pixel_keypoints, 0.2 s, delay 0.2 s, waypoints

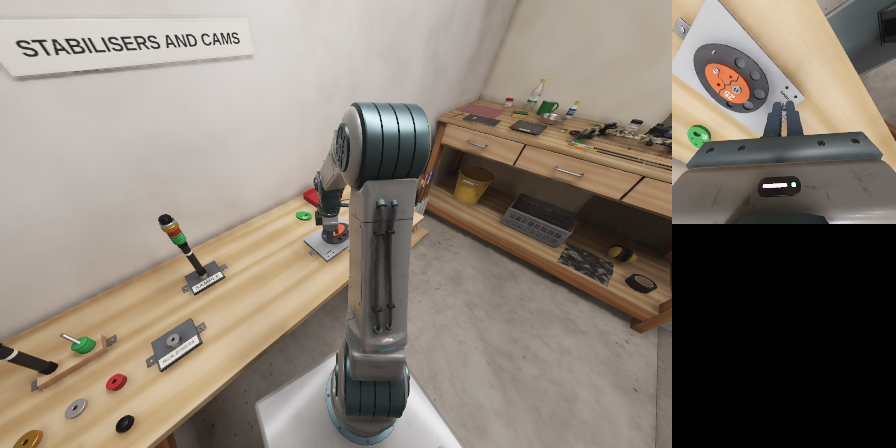R -21 50 773, 0 74 68, 9 67 -73, 7. Base. Camera 644, 0 -73 -68

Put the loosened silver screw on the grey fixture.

R490492490492528486491533496 B500500500
